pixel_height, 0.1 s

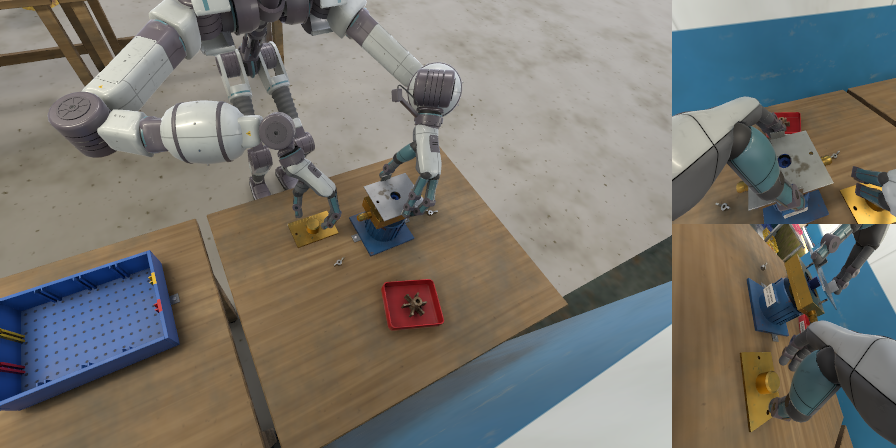R 9 759 478, -10 91 -40, 95 -4 -32, 60, tips 22 18 153, 33 98 154, 9 98 154. L 218 636 489, -38 90 -21, -44 2 90, 107, tips 21 5 153, 33 -123 156, 9 -122 155. Base. Camera 823, 8 85 51, 100 -10 0

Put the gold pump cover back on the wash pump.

R312220043500500500499t500500500i500500500m500500500 L396193178499499501485t502472502i499514503m500512500 B500500500
